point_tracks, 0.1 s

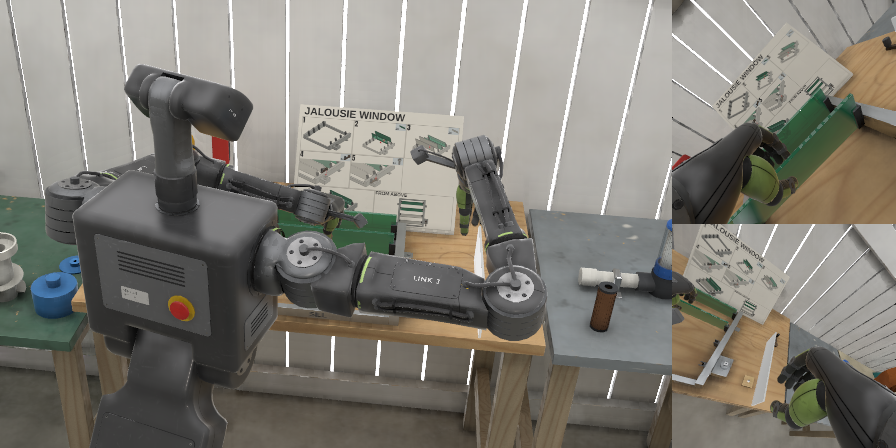R 252 -2 1615, -4 85 53, 36 -48 80, 25, tips 15 27 125, 21 67 125, 4 67 126, -12 67 122, -27 70 109. L -10 17 1957, -3 64 77, -31 72 -62, 25, tips 15 -27 124, 21 -67 126, 4 -68 125, -12 -68 122, -28 -70 109. Base. Camera 1134, 3 -85 -52
0: (473.8, 166.9, 1.552)
1: (463.3, 227.7, 1.597)
2: (468.9, 216.3, 1.633)
3: (0.015, 0.027, 0.125)
4: (0.021, 0.067, 0.125)
5: (0.004, 0.067, 0.126)
6: (-0.012, 0.067, 0.122)
7: (-0.027, 0.070, 0.109)
10: (332.2, 196.3, 1.865)
11: (327.6, 237.6, 1.943)
12: (333.6, 223.4, 1.971)
13: (0.015, -0.027, 0.124)
14: (0.021, -0.067, 0.126)
15: (0.004, -0.068, 0.125)
16: (-0.012, -0.068, 0.122)
17: (-0.028, -0.070, 0.109)
base: (0.000, 0.000, 0.000)

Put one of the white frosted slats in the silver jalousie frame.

0: (473.7, 166.9, 1.552)
1: (463.3, 227.7, 1.597)
2: (468.9, 216.3, 1.633)
4: (0.021, 0.067, 0.126)
10: (321.7, 180.9, 1.847)
11: (317.2, 224.2, 1.922)
12: (323.9, 210.1, 1.951)
13: (0.015, -0.026, 0.124)
14: (0.021, -0.068, 0.126)
15: (0.004, -0.069, 0.125)
16: (-0.012, -0.069, 0.122)
17: (-0.028, -0.071, 0.109)
base: (0.000, 0.000, 0.001)
